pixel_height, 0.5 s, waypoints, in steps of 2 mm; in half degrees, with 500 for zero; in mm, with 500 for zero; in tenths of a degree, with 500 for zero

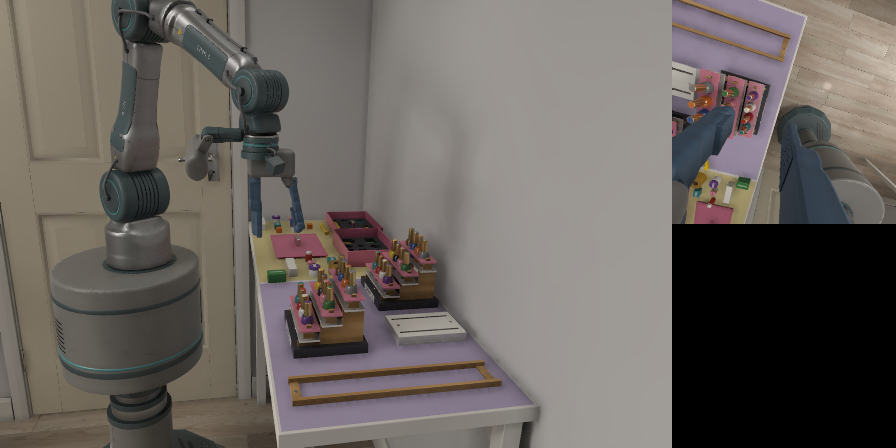R -129 272 897, 0 100 0, -98 0 -20, 60. Base. Camera 1305, 1 28 96, 100 -3 0

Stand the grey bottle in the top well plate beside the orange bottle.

done
